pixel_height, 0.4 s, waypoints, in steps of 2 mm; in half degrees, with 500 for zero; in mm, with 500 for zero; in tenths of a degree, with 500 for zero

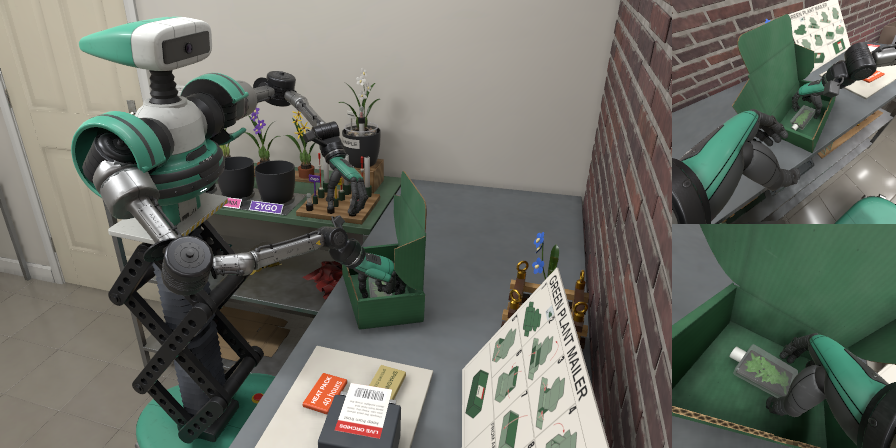R 85 777 1157, 7 99 14, 100 -8 4, 64, tips 15 7 124, 24 86 126, 7 86 125, -10 41 65, -22 39 58. L -8 635 1358, -21 90 -37, -83 3 55, 51, tips 15 -14 125, 21 -80 126, 4 -80 125, -12 -81 121, -28 -83 110. Base. Camera 1650, -2 45 89, 100 4 0

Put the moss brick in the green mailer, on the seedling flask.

R378263479499501500513t500494500i500507500m500507500r500500501l501500501 L340206508500500500501i500500500m500500500r500500500l500499500 B500500500
